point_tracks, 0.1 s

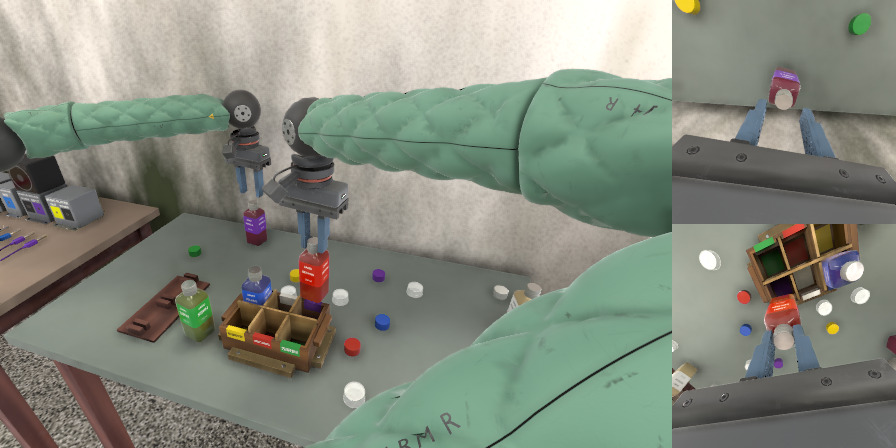R -40 34 633, -2 86 51, -90 -23 37, 24. L -225 -90 927, -2 86 50, -90 -23 38, 42. Camera 556, 2 -86 -50
0: (311.9, 180.5, 0.573)
1: (323.9, 244.6, 0.625)
2: (302.6, 238.5, 0.641)
10: (245.2, 145.0, 0.867)
11: (241.0, 186.7, 0.939)
12: (259.9, 191.4, 0.915)

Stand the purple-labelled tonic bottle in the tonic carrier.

0: (284.5, 185.2, 0.545)
1: (297.6, 250.7, 0.600)
2: (279.6, 246.2, 0.611)
10: (245.2, 145.1, 0.867)
11: (241.1, 186.8, 0.939)
12: (260.0, 191.4, 0.915)
